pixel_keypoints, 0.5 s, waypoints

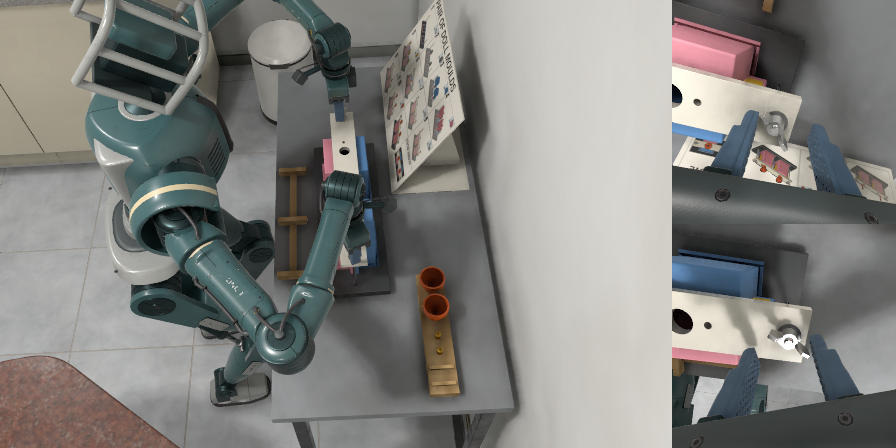R 28 50 1401, 6 54 84, 42 75 -51, 46. L 6 -277 1615, 6 54 84, -10 -83 54, 46. Base. Camera 1378, -5 -55 -84

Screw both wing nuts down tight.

R515494507510522506523559506 L502280505503319504506349504 B500500500
